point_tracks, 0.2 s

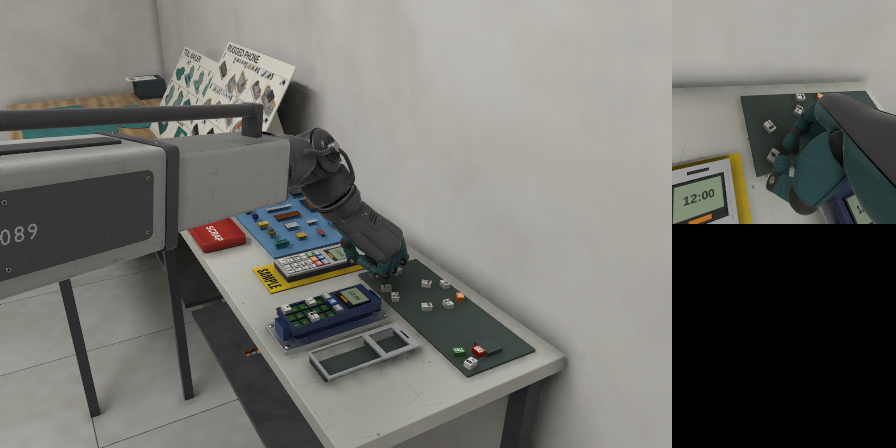R 59 73 905, -7 74 67, 97 22 -14, 0, tips 18 35 104, 19 60 104, 6 36 86, -9 32 78, -18 32 71. Base. Camera 479, 1 -90 -43
0: (381.3, 211.8, 0.825)
1: (365.6, 267.1, 0.907)
2: (377.8, 270.0, 0.904)
3: (0.018, 0.035, 0.104)
4: (0.019, 0.060, 0.104)
5: (0.006, 0.036, 0.086)
6: (-0.009, 0.032, 0.078)
7: (-0.018, 0.032, 0.071)
base: (0.000, 0.000, 0.000)

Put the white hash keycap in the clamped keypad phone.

0: (379.1, 215.7, 0.830)
1: (365.4, 270.6, 0.911)
2: (377.5, 273.8, 0.907)
4: (0.018, 0.061, 0.104)
